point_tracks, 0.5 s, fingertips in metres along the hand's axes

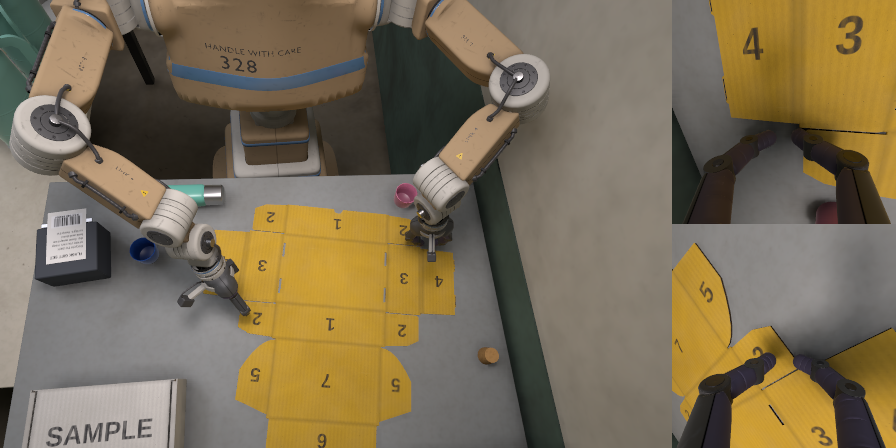R -208 179 918, 20 63 75, -64 -50 59, 17, tips 0 -16 146, 0 17 147. L 222 44 1017, 12 37 92, -99 -1 14, 15, tips 0 16 146, 0 -16 147. Base. Camera 960, 10 -35 -93
0: (217.0, 275.5, 0.828)
1: (244.0, 310.1, 0.907)
2: (235.5, 299.7, 0.929)
3 thumb: (0.000, -0.016, 0.146)
4 index: (0.000, 0.017, 0.147)
10: (430.9, 223.1, 0.906)
11: (419.4, 241.1, 1.019)
12: (434.0, 241.3, 1.014)
13 thumb: (0.000, 0.016, 0.146)
14 index: (0.000, -0.016, 0.147)
base: (0.000, 0.000, 0.000)

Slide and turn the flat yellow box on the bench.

0: (200.1, 291.7, 0.815)
1: (233.6, 322.1, 0.896)
2: (221.8, 311.9, 0.919)
3 thumb: (0.000, -0.017, 0.146)
4 index: (0.000, 0.022, 0.149)
10: (404.2, 207.0, 0.916)
11: (393.7, 225.8, 1.030)
12: (412.0, 223.3, 1.026)
13 thumb: (0.000, 0.025, 0.149)
